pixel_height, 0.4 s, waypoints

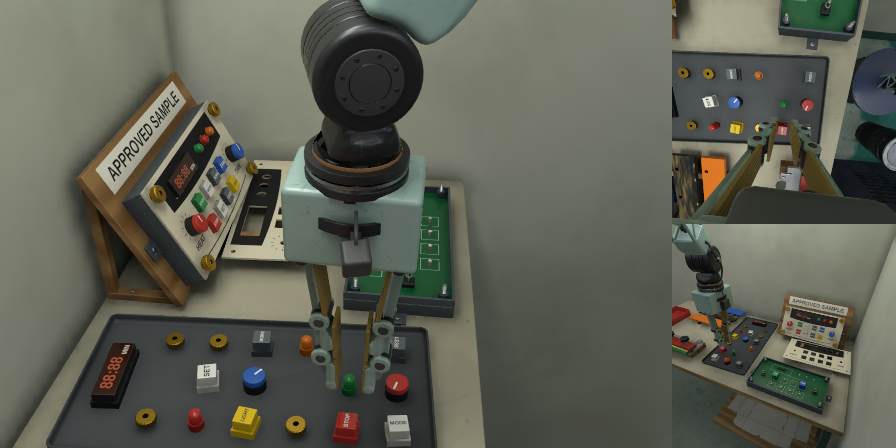R 19 518 505, 0 100 2, 99 0 -16, 26. Base. Camera 604, 0 56 83, 100 0 0

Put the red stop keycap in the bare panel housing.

R345393068498501501500 B500500500
